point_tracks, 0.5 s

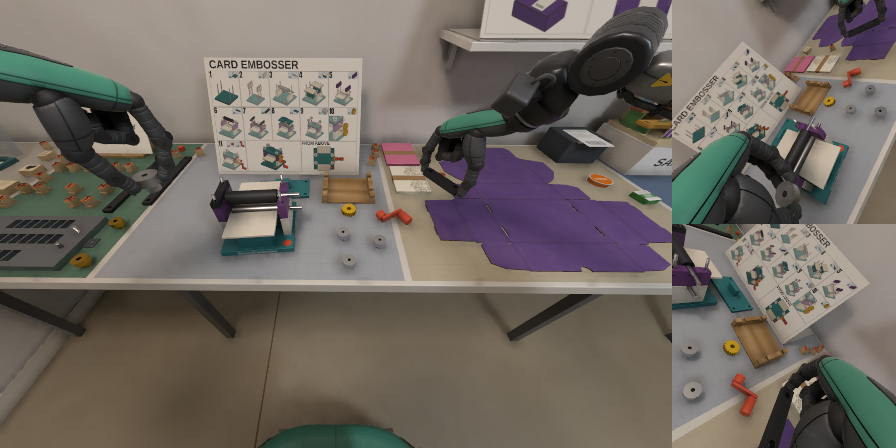R 193 -84 406, 0 69 72, -49 -63 60, 48, tips 15 4 124, 15 89 125, 6 45 63, -10 43 56, -22 42 51. L -230 -59 272, 1 70 72, -47 63 -61, 19, tips 15 -29 124, 24 -61 125, 6 -64 125, -10 -43 56, -22 -42 51. Base. Head 0 32. Camera 388, 0 -69 -72
0: (471.0, 105.5, 0.319)
1: (457.3, 186.4, 0.385)
2: (427.9, 167.4, 0.426)
3: (0.015, 0.004, 0.124)
4: (0.015, 0.089, 0.125)
5: (0.006, 0.045, 0.063)
6: (-0.010, 0.043, 0.056)
7: (-0.022, 0.042, 0.051)
10: (55.9, 51.2, 0.186)
11: (128.4, 183.0, 0.260)
12: (160.1, 167.0, 0.284)
13: (0.015, -0.029, 0.124)
14: (0.024, -0.061, 0.125)
15: (0.006, -0.064, 0.125)
16: (-0.010, -0.043, 0.056)
17: (-0.022, -0.042, 0.051)
base: (0.000, 0.000, 0.000)
head: (-0.001, 0.553)

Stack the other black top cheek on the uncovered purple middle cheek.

0: (471.8, 105.7, 0.320)
1: (454.3, 184.3, 0.390)
2: (431.4, 169.5, 0.422)
3: (0.016, 0.026, 0.123)
4: (0.017, 0.066, 0.124)
10: (58.2, 50.8, 0.186)
11: (136.3, 179.3, 0.265)
12: (155.6, 169.6, 0.279)
13: (0.015, -0.046, 0.119)
14: (0.022, -0.055, 0.123)
15: (0.006, -0.055, 0.121)
17: (-0.021, -0.042, 0.051)
base: (-0.002, 0.007, 0.004)
head: (0.001, 0.553)
